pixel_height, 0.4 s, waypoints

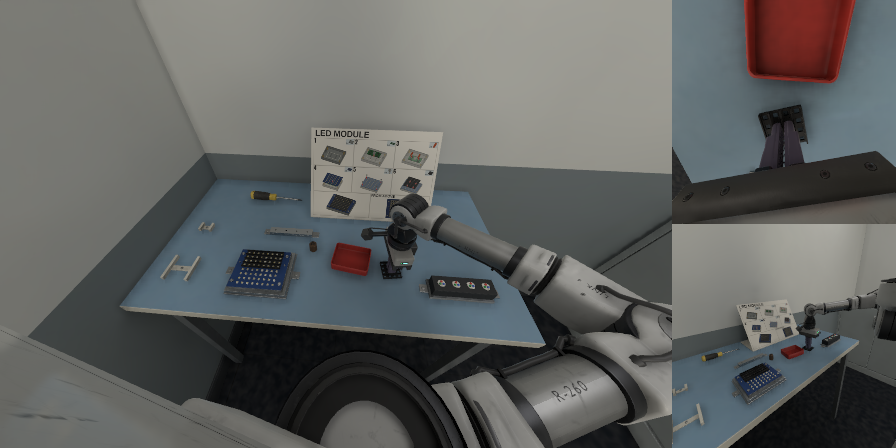R 162 562 359, 0 100 0, -5 0 100, 4. Base. Camera 578, 0 72 69, 100 0 0

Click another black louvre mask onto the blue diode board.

R391266020500500500496 B500500500
